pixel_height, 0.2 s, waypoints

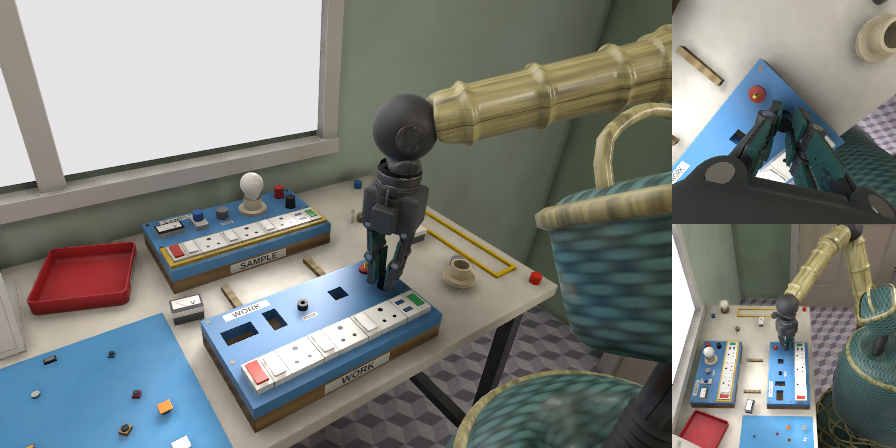R 101 431 579, 0 100 0, 88 0 -47, 16. Camera 509, 3 52 85, 100 -5 0

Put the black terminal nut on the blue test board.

R385270076501557499497
